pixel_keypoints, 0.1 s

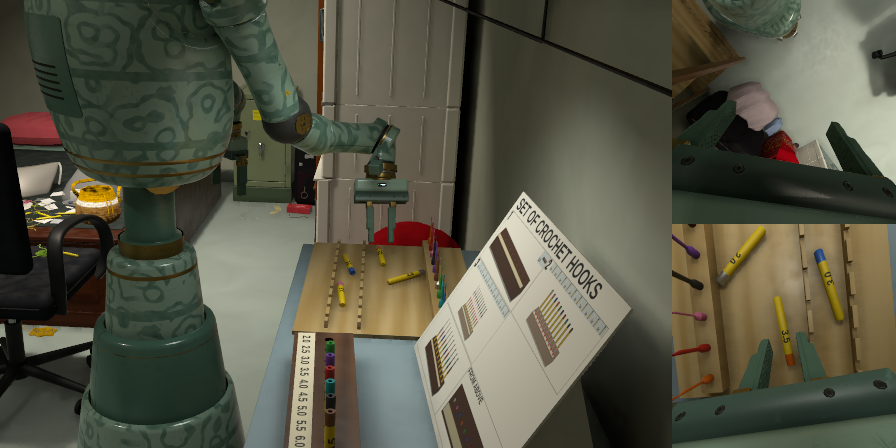R 94 27 1583, 0 99 -12, -100 -1 -5, 30. L -258 -95 1822, -2 95 31, -62 -26 74, 110. Base. Camera 566, 2 -95 -31

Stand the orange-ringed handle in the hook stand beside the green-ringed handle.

R543434500555518500532518500 L391366500 B500500500
